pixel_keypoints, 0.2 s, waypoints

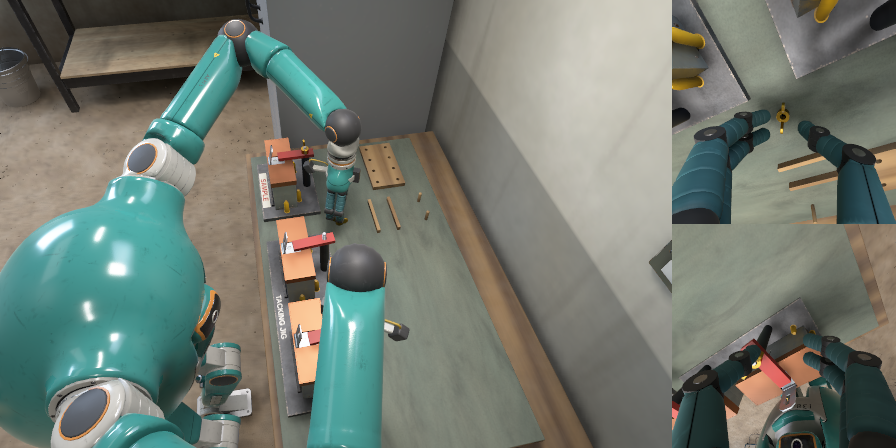R 21 201 718, -2 60 80, -32 75 -57, 47, tips 0 -35 146, 12 29 146, -12 29 147. L 8 -36 1033, -3 66 75, 27 -72 64, 30, tips 0 24 145, 12 -23 147, -12 -23 147. Base. Camera 854, 1 -61 -79

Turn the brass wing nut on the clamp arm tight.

R503636495507659494495709498t500506499i500500500m500500500 L504420500505463502499489498t500500500i500499500m500500500 B500500500
